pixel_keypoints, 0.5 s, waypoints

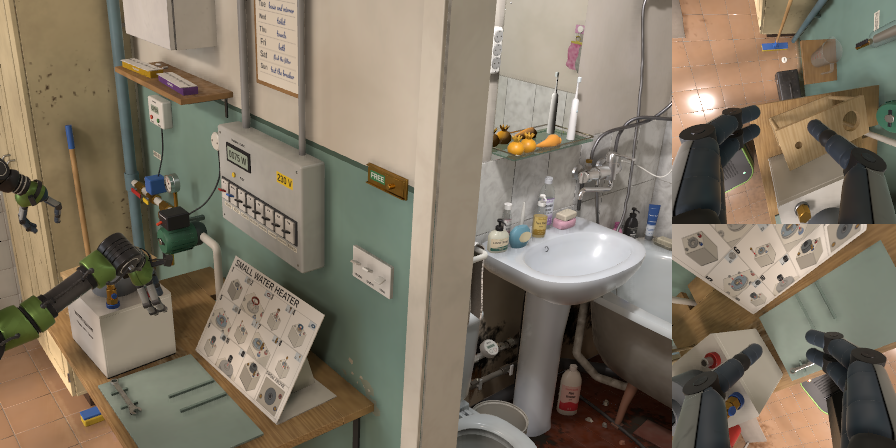R -443 189 1863, 25 74 63, 19 60 -78, 48, tips 0 -33 145, 12 32 146, -12 32 147. L -885 -4 2268, 9 73 68, 91 -34 24, 52, tips 0 35 146, 12 -34 147, -12 -34 146. Base. Camera 1207, 1 -92 -40

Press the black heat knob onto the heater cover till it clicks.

R313573486332614484331638486t500500500i500500500m500500500 L196452500221492500200502500t500500499i500500500m500499500 B500499500
